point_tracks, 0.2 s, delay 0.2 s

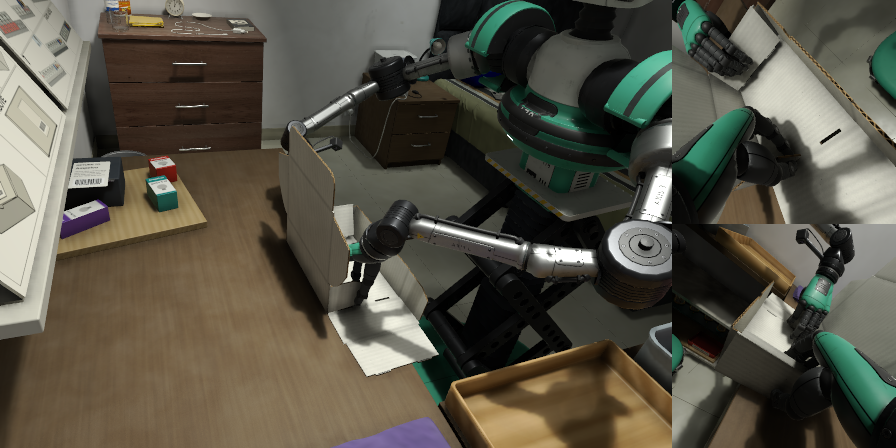R -36 4 1070, 5 95 32, 39 28 -88, 29, tips 14 27 123, 21 70 125, 4 71 125, -12 70 122, -27 69 109. L 38 138 906, -16 92 35, 42 39 -82, 25, tips 15 -34 125, 20 -46 120, 4 -102 124, -13 -107 121, -28 -103 103. Base. Camera 1402, 11 -82 -56
0: (316.2, 173.7, 1.032)
1: (315.5, 221.9, 1.092)
2: (323.2, 227.8, 1.049)
3: (0.014, 0.027, 0.123)
4: (0.021, 0.070, 0.125)
5: (0.004, 0.071, 0.125)
6: (-0.012, 0.070, 0.122)
7: (-0.027, 0.069, 0.109)
10: (365.4, 237.7, 0.864)
11: (359.7, 299.8, 0.888)
12: (349.1, 288.0, 0.925)
13: (0.015, -0.034, 0.125)
14: (0.020, -0.046, 0.120)
15: (0.004, -0.102, 0.124)
16: (-0.013, -0.107, 0.121)
17: (-0.028, -0.103, 0.103)
base: (0.000, 0.000, 0.000)

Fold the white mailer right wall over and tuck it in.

0: (332.4, 173.9, 1.018)
1: (331.1, 214.4, 1.108)
2: (335.9, 229.3, 1.046)
3: (0.015, 0.011, 0.124)
4: (0.021, 0.082, 0.125)
5: (0.004, 0.083, 0.125)
6: (-0.012, 0.084, 0.121)
7: (-0.027, 0.084, 0.109)
10: (364.9, 239.9, 0.867)
11: (358.1, 300.0, 0.896)
12: (351.1, 292.3, 0.921)
13: (0.017, -0.052, 0.119)
14: (0.020, -0.035, 0.114)
15: (0.004, -0.105, 0.125)
17: (-0.028, -0.105, 0.102)
